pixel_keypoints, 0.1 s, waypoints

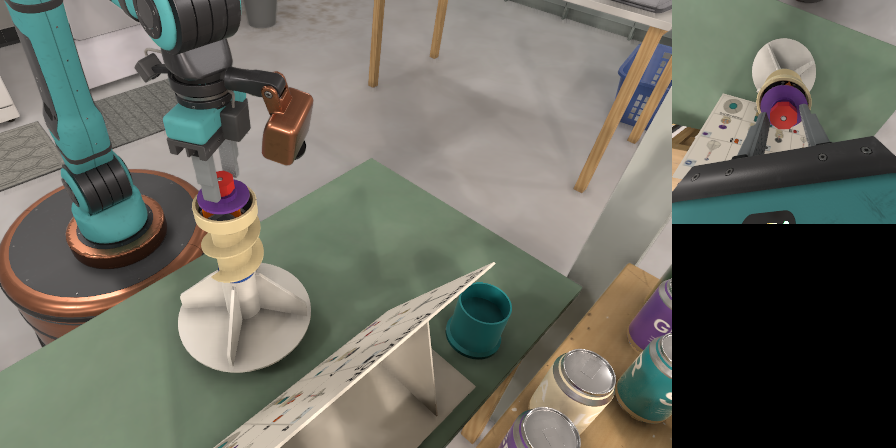R -150 -58 623, -2 72 69, 30 -66 69, 43. Base. Camera 724, 2 -72 -69

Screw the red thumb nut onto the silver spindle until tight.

R368308500393452504377413497 B499500500
